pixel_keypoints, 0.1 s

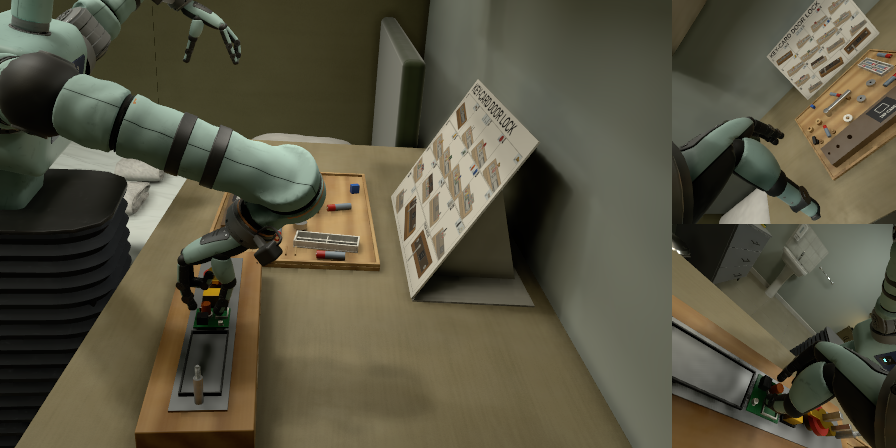R -167 102 801, -9 90 43, -98 -16 12, 12, tips 13 21 104, 12 55 106, 6 36 60. L -259 -343 1304, -5 91 42, -99 0 -12, 81, tips 13 10 103, 18 -89 104, 3 -90 105. Base. Camera 1327, 5 -91 -41

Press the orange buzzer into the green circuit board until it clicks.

R368476493378608493358602493t500502500i500500500m500500501 L373162500 B500500500
